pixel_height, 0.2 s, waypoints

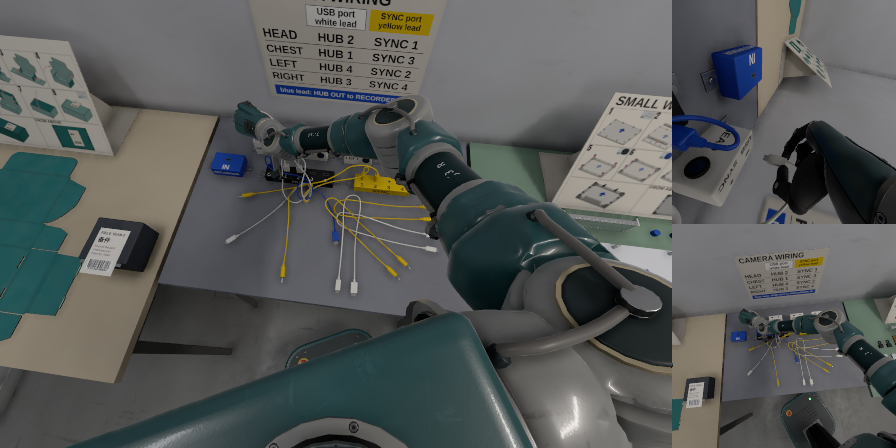R -223 627 614, 3 47 88, -99 -8 7, 1, tips 18 35 106, 20 57 108, 7 45 63, -10 42 56, -22 42 51. Base. Head -18 65. Camera 741, 0 91 41, 100 0 0

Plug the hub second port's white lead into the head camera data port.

R258119104500500500499t502516491i502484490m500499501r500500500l500500500 B500500500
